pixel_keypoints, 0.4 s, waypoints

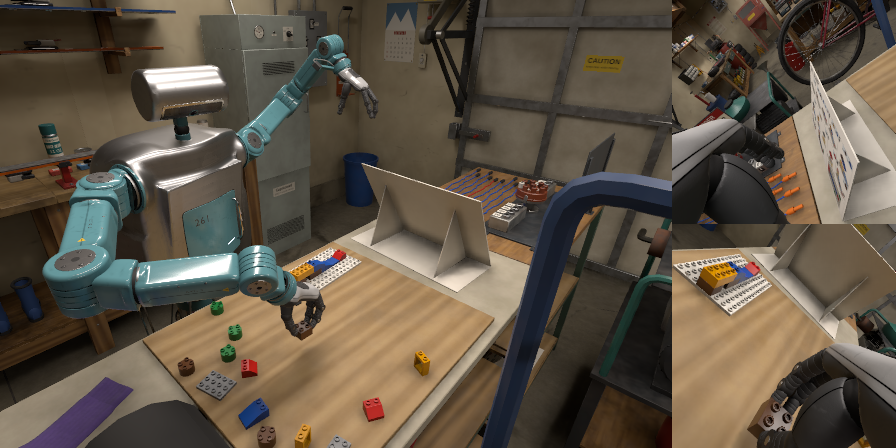R -73 218 833, -1 89 45, 70 -31 64, 25, tips 16 27 124, 24 68 125, 6 67 125. L 65 -366 1284, 0 89 45, -88 -21 42, 96, tips 15 12 123, 21 -106 124, 4 -106 125. Base. Camera 657, 1 -89 -45

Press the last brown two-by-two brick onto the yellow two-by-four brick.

R460510663457577660466570647t502534486i498482494m499482493 L520275500 B500500500
